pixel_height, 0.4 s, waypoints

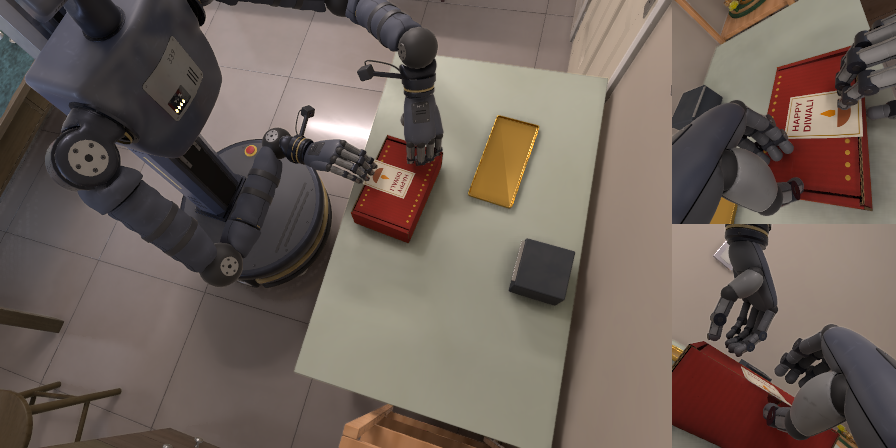R -83 910 463, 78 50 -37, 45 -86 -21, 30, tips 15 24 125, 21 69 126, 4 69 126, -13 70 122, -28 72 109. L 18 896 495, -7 100 0, -9 0 100, 27, tips 15 -26 124, 21 -68 125, 4 -68 125, -12 -68 121, -27 -71 109. Base. Camera 989, -15 93 34, 99 16 0

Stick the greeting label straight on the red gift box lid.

R366169080500500500501t500499500i500501500m500500500r500500500l500500500 L410149089500501500501t500500500i500500500m500500500r500500500l500500500 B500500500
